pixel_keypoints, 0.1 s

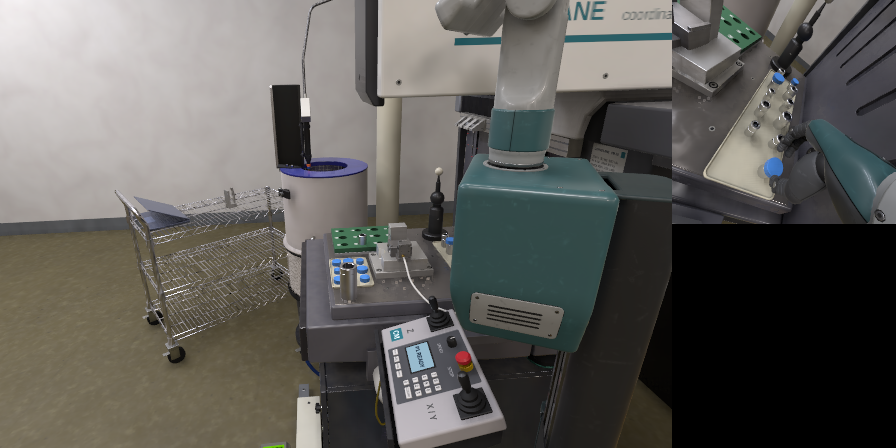R 480 118 1141, 3 94 35, 6 -35 93, 35, tips 15 22 124, 24 72 125, 6 72 125, -10 40 66, -22 40 59. Base. Camera 610, -3 -93 -36

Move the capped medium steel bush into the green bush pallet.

R666510505665574501657559508t500499500i500500500m500501500r500500500l500500500 B500500500
